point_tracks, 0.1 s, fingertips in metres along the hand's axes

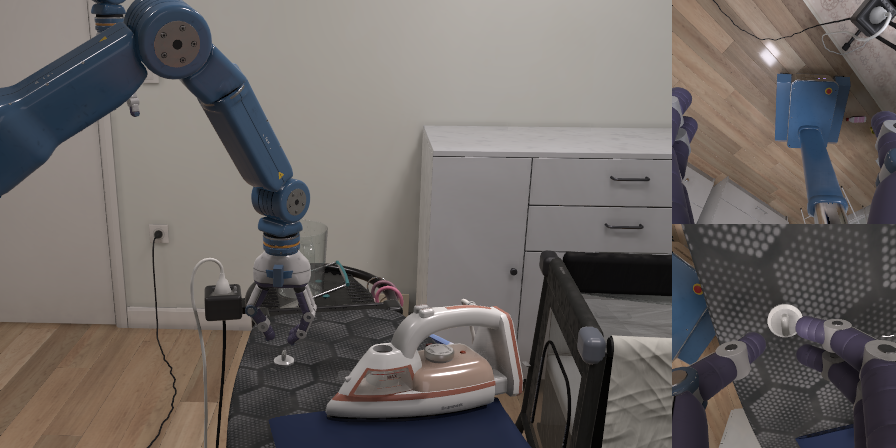R -89 182 1258, -1 95 30, 100 3 -8, 22, tips 0 -22 144, 12 17 145, -12 17 145. L -452 -245 1553, -1 96 30, 68 22 -70, 126, tips 0 75 145, 12 -74 147, -12 -74 147. Camera 1472, 1 -95 -30
0: (280.9, 264.7, 1.221)
1: (269.6, 331.4, 1.259)
2: (294.3, 332.5, 1.256)
3 thumb: (0.000, -0.022, 0.144)
4 index: (0.012, 0.017, 0.145)
5 middle: (-0.012, 0.017, 0.145)
10: (111.1, 44.5, 1.517)
11: (133.1, 108.2, 1.501)
12: (99.5, 100.3, 1.604)
13 thumb: (0.000, 0.075, 0.145)
14 index: (0.012, -0.074, 0.147)
15 middle: (-0.012, -0.074, 0.147)

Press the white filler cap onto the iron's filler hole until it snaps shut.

0: (281.1, 264.3, 1.222)
1: (269.2, 331.0, 1.260)
2: (295.3, 332.1, 1.256)
3 thumb: (0.000, -0.023, 0.145)
4 index: (0.012, 0.020, 0.146)
5 middle: (-0.012, 0.020, 0.146)
10: (110.9, 44.5, 1.517)
11: (133.0, 108.2, 1.502)
12: (99.4, 100.3, 1.604)
